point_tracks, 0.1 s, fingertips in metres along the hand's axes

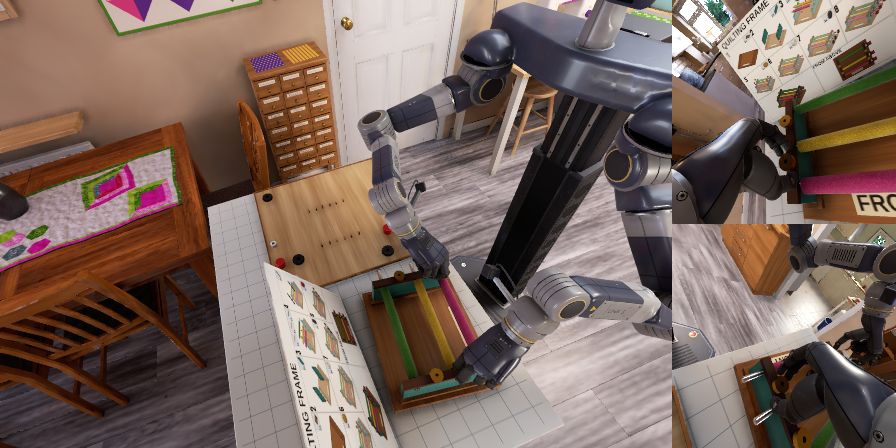R 232 111 841, 10 64 76, 78 43 -46, 32, tips 15 23 124, 23 71 126, 6 70 126, -10 40 66, -21 39 59. L 281 290 683, 10 64 76, 85 -46 27, 31, tips 15 -24 124, 24 -70 125, 6 -70 125, -10 -40 66, -21 -39 60. Base. Camera 1715, -10 -64 -76
0: (432.7, 238.1, 0.750)
1: (417.7, 261.9, 0.853)
2: (436.3, 271.9, 0.829)
3 thumb: (0.015, 0.023, 0.124)
4 index: (0.023, 0.071, 0.126)
5 middle: (0.006, 0.070, 0.126)
6 ring: (-0.010, 0.040, 0.066)
7 little: (-0.021, 0.039, 0.059)
10: (485.9, 342.8, 0.591)
11: (480.9, 357.4, 0.689)
12: (462.6, 371.5, 0.676)
13 thumb: (0.015, -0.024, 0.124)
14 index: (0.024, -0.070, 0.125)
15 middle: (0.006, -0.070, 0.125)
16 ring: (-0.010, -0.040, 0.066)
17 little: (-0.021, -0.039, 0.060)
base: (0.000, 0.000, 0.000)

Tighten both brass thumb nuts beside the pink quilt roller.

0: (432.8, 238.6, 0.750)
1: (417.3, 266.0, 0.846)
2: (436.6, 268.5, 0.836)
3 thumb: (0.015, 0.026, 0.124)
4 index: (0.023, 0.066, 0.126)
5 middle: (0.007, 0.066, 0.126)
7 little: (-0.022, 0.039, 0.059)
10: (485.5, 343.8, 0.591)
11: (475.3, 354.8, 0.695)
12: (467.6, 375.8, 0.670)
13 thumb: (0.015, -0.026, 0.124)
14 index: (0.024, -0.068, 0.125)
15 middle: (0.006, -0.067, 0.125)
16 ring: (-0.010, -0.040, 0.065)
17 little: (-0.021, -0.040, 0.059)
